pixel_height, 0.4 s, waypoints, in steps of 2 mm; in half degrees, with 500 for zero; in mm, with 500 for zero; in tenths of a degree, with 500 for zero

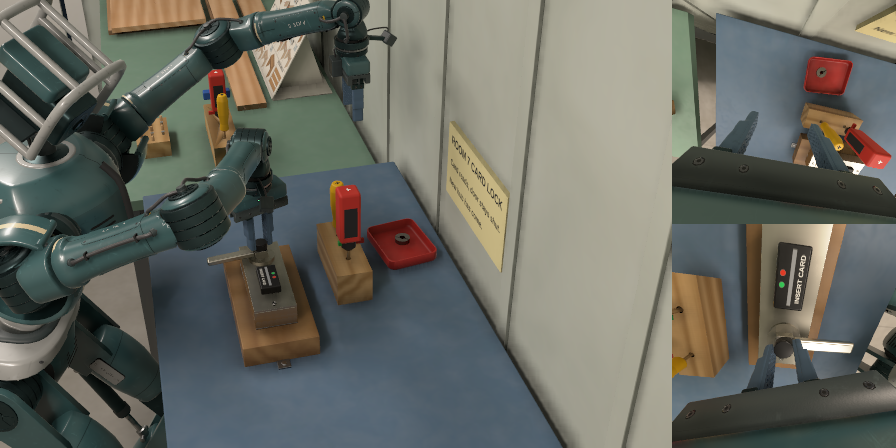R -171 963 1398, 0 100 1, -84 1 -54, 25. L 15 810 1655, 0 100 0, 23 0 -97, 70. Base. Camera 1932, -1 55 83, 100 2 0

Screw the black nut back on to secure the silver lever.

R259240484498605501475 L352106561500499499499 B499500500
